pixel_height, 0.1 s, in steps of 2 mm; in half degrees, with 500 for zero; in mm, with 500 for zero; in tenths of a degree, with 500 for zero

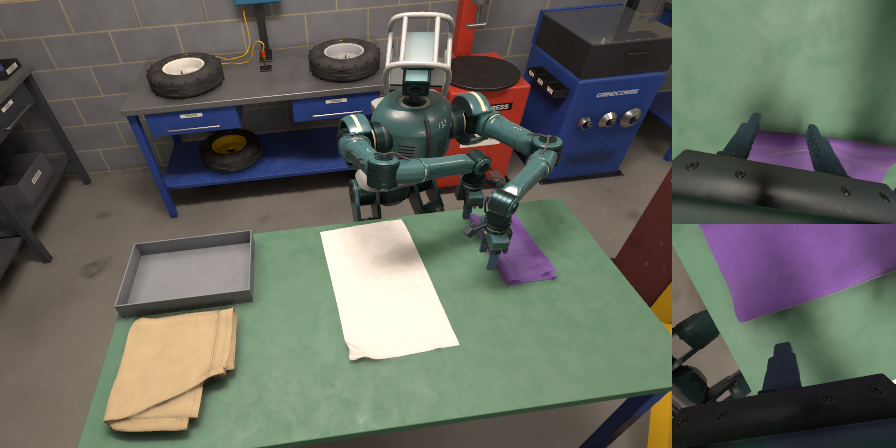R 380 928 1004, 2 100 0, 5 0 -100, 0. L 399 929 820, 1 100 0, -4 0 100, 59. Base. Camera 1823, -3 69 73, 100 5 0

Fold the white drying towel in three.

R465214447500500500501 L486256447 B495465491
